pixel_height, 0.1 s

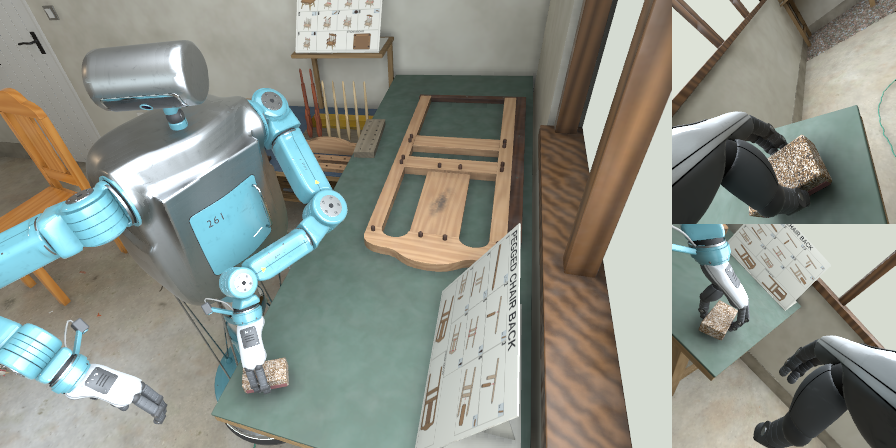R -459 729 371, 0 100 0, 97 0 -24, 64, tips 15 7 124, 21 86 125, 5 86 125. L -283 859 504, 0 100 0, -28 0 96, 50, tips 16 -16 125, 24 -80 125, 5 -83 125. Base. Camera 896, -8 65 75, 99 13 0

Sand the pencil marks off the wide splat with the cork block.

R140408167500500500501t499500500i500500500m500501500 L256367061500500500485t504459486i498525495m500521495 B500500500
